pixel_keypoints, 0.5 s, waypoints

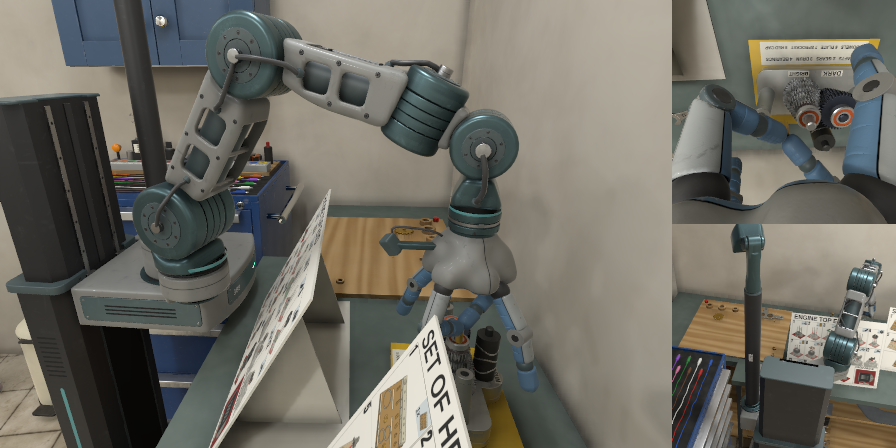R 164 154 544, 1 93 37, 78 -23 58, 1, tips 0 -9 128, 98 0 156, 0 11 128, -97 0 156. Base. Camera 1292, 0 -93 -36

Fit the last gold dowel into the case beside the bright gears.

R639586456624713460631704456t500506494i500500499m500490491r500500500
